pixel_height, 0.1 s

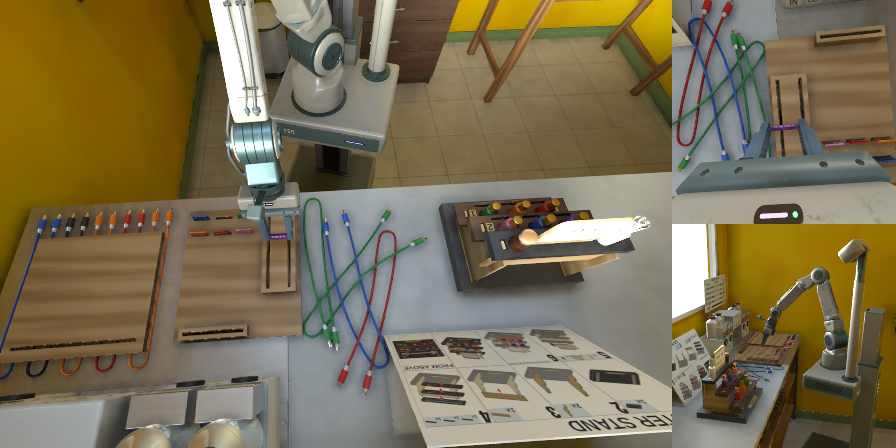R -120 604 238, 2 94 -35, -100 0 -7, 39. Base. Camera 740, 1 92 40, 100 -1 0

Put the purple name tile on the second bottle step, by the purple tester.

R303230144500500500490 B500500500
